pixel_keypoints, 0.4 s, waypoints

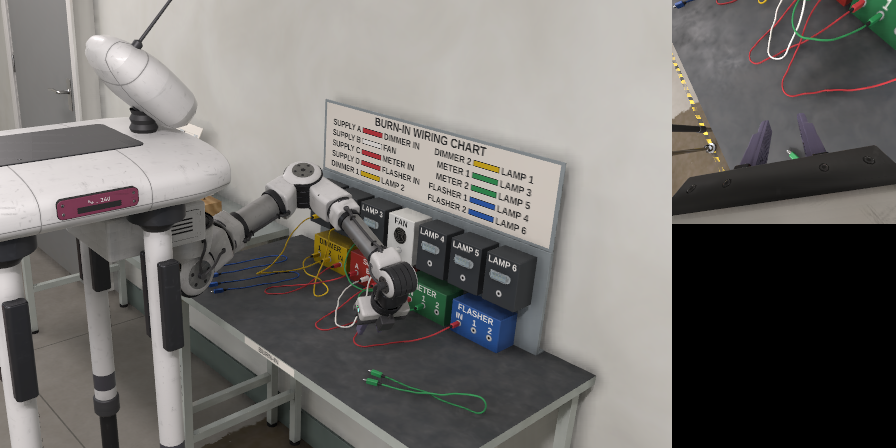R 79 238 1719, -22 55 81, 95 -8 31, 37. Camera 922, 4 -93 -35

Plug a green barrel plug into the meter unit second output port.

R566657470535697467556690471
